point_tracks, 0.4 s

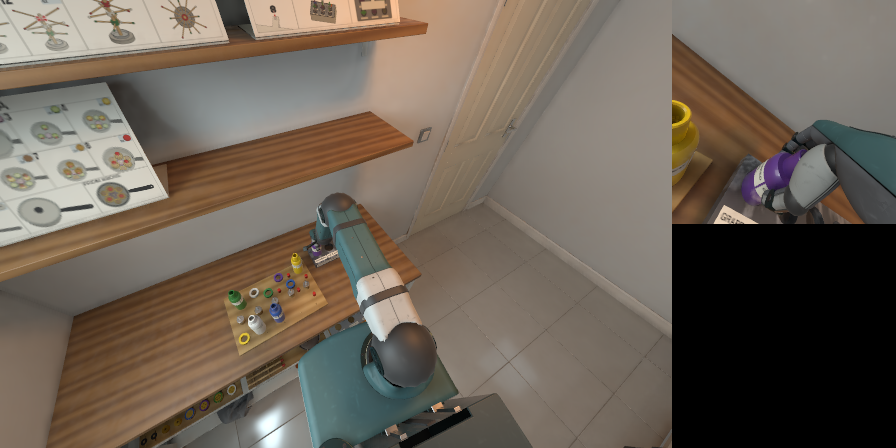R -104 107 1159, 0 65 76, -34 -71 61, 43, tips 14 16 124, 21 74 125, 4 74 125. Base. Camera 1059, 0 -65 -76
0: (313.2, 229.2, 1.068)
1: (316.6, 248.5, 1.140)
2: (313.1, 239.1, 1.178)
3: (0.014, 0.016, 0.124)
4: (0.021, 0.074, 0.125)
5: (0.004, 0.074, 0.125)
base: (0.000, 0.000, 0.000)

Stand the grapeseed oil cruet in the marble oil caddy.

0: (313.3, 230.6, 1.076)
1: (316.3, 248.5, 1.153)
2: (313.7, 241.4, 1.182)
3: (0.015, 0.033, 0.121)
4: (0.020, 0.063, 0.123)
5: (0.004, 0.068, 0.123)
